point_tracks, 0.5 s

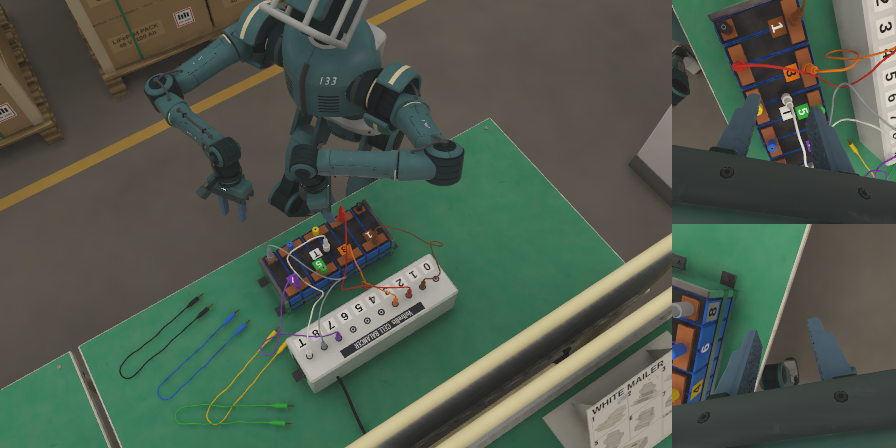R -272 -28 1664, -1 70 71, -88 -34 32, 44. L -14 -37 1535, 27 48 83, 1 86 -50, 44. Base. Camera 1617, -4 -46 -88
0: (228.3, 178.6, 1.579)
1: (243.3, 216.6, 1.654)
2: (223.2, 208.5, 1.675)
10: (315.1, 181.9, 1.435)
11: (329.5, 219.3, 1.519)
12: (329.4, 197.0, 1.552)
base: (0.000, 0.000, 0.000)

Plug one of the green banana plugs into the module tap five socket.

0: (228.1, 178.7, 1.579)
1: (243.2, 216.7, 1.654)
2: (223.1, 208.6, 1.675)
10: (314.9, 182.0, 1.435)
11: (329.4, 219.4, 1.519)
12: (329.2, 197.1, 1.552)
base: (0.054, -0.049, 0.108)
